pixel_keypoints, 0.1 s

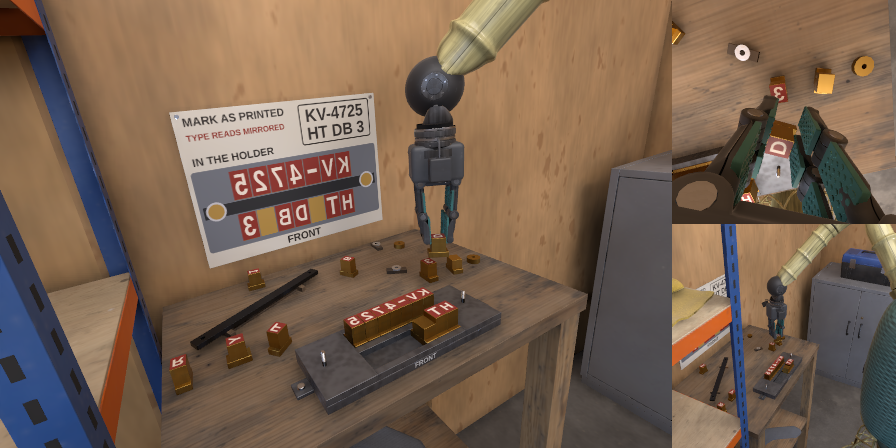R 175 9 576, 11 94 32, 99 -7 -13, 23. Base. Camera 316, -11 -94 -32

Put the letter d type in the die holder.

R591408433588518427598515447 B500500500
